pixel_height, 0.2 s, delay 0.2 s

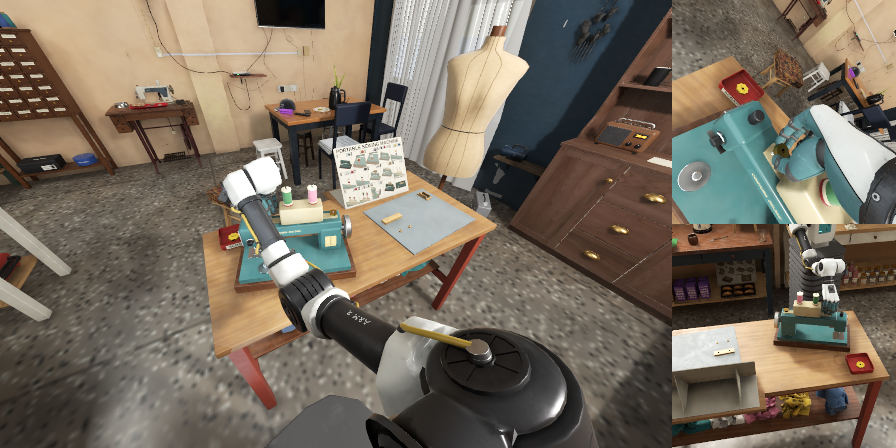R -220 457 586, 11 99 8, -57 0 82, 15, tips 15 31 124, 21 60 125, 4 62 125, -12 56 122, -27 58 109. Base. Head -39 38. Camera 682, 1 64 77, 100 -2 0

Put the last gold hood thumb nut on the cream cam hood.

R266215219500500500485t500510497i499495499m500496499r500500500l500500500 B500500500
